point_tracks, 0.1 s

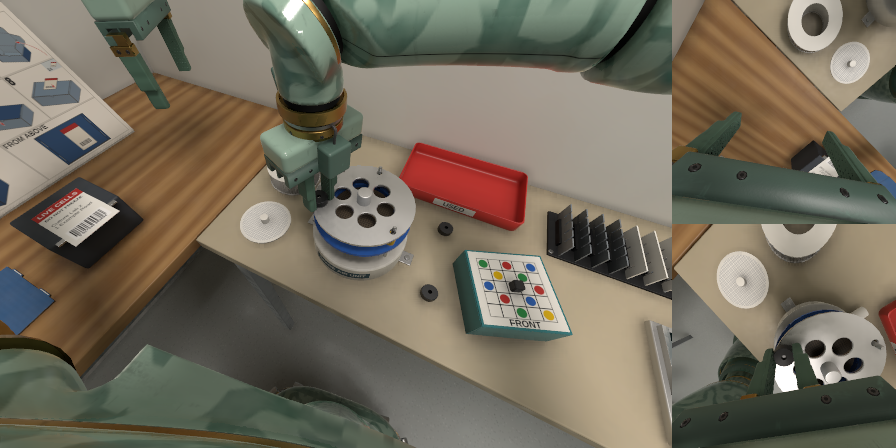R -25 -41 366, -1 57 82, 75 -54 38, 24. L -268 -235 403, 0 56 83, 6 83 -56, 110. Base. Head 17 56. Camera 407, 0 -56 -83
0: (312.6, 122.1, 0.267)
1: (306.1, 203.0, 0.357)
2: (329.1, 188.3, 0.374)
10: (116.1, -23.2, 0.304)
11: (156.5, 100.7, 0.367)
12: (181.9, 60.4, 0.440)
base: (0.000, 0.000, 0.000)
head: (0.302, 0.972)

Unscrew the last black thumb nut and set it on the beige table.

0: (313.6, 121.7, 0.267)
1: (315.2, 202.3, 0.358)
2: (322.1, 188.0, 0.373)
10: (116.5, -23.3, 0.304)
11: (156.8, 100.7, 0.367)
12: (182.1, 60.4, 0.440)
